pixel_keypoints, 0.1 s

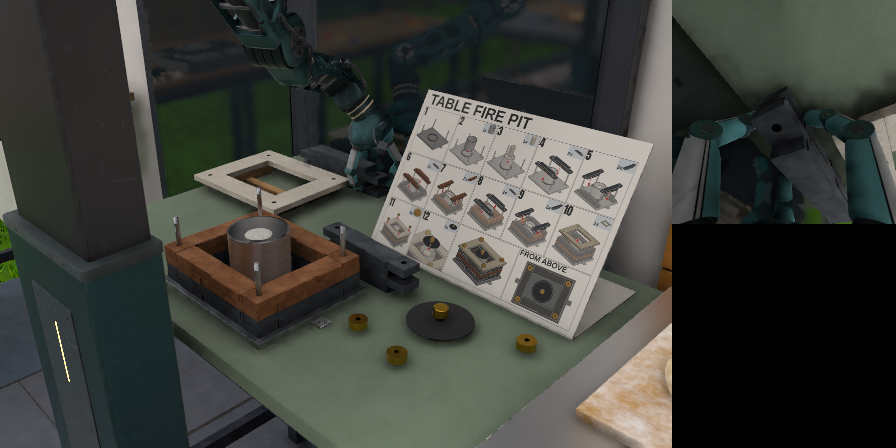R 78 -99 1521, 6 83 56, -96 -11 27, 56, tips 0 -36 152, 32 18 152, -31 18 152. Base. Camera 603, -2 -90 -44

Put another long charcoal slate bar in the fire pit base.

R532361501545436503523433499t500507499i493496500m507495500 B500500500
